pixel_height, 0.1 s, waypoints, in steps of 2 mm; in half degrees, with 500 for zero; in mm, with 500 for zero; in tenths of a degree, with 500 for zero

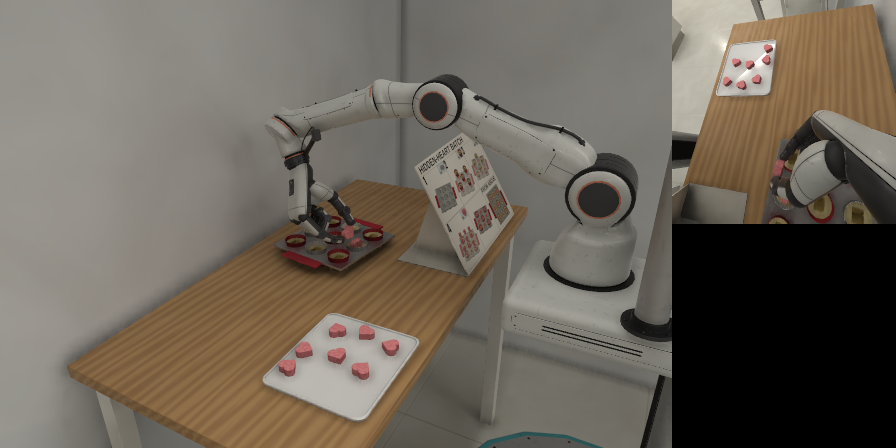R -5 580 1234, 75 66 3, -50 61 -61, 15, tips 21 42 177, 21 94 178, 9 62 97, -14 59 86, -31 56 78. Base. Camera 1558, -2 42 91, 100 4 0

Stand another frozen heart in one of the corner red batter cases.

R351220488479499514486t500504499i500497500m500500500r500500500l500500500 B501500500
